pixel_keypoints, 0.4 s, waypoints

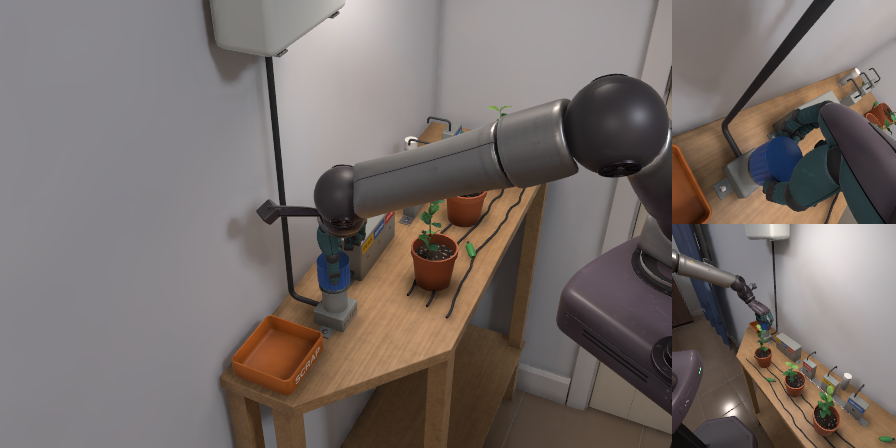R -4 65 1155, 4 81 59, -5 -59 81, 44, tips 16 17 124, 24 76 125, 6 77 125, -10 40 65, -22 40 58. Camera 851, -4 -81 -59

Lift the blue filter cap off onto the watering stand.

R493466500508567511485549489t503542485i498477494m499479493r500500496l501500496
